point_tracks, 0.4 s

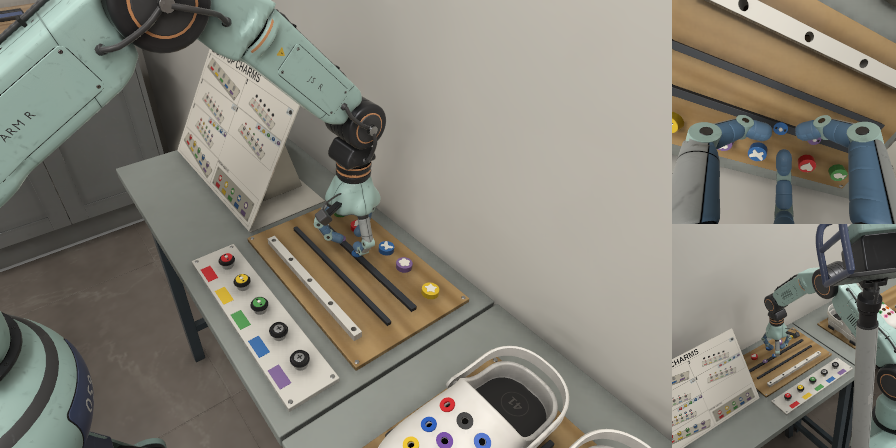R 30 34 906, 0 78 62, -44 -56 70, 30, tips 0 -23 132, 20 11 133, -20 11 133. Base. Camera 640, -2 -78 -63
0: (352.1, 188.1, 0.831)
1: (356.9, 248.7, 0.888)
2: (344.8, 233.2, 0.924)
3: (0.000, -0.023, 0.132)
4: (0.020, 0.011, 0.133)
5: (-0.020, 0.011, 0.133)
base: (0.000, 0.000, 0.000)

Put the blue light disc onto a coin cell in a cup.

0: (357.2, 185.6, 0.837)
1: (363.2, 245.6, 0.895)
2: (349.4, 231.0, 0.929)
4: (0.019, 0.011, 0.132)
5: (-0.020, 0.011, 0.132)
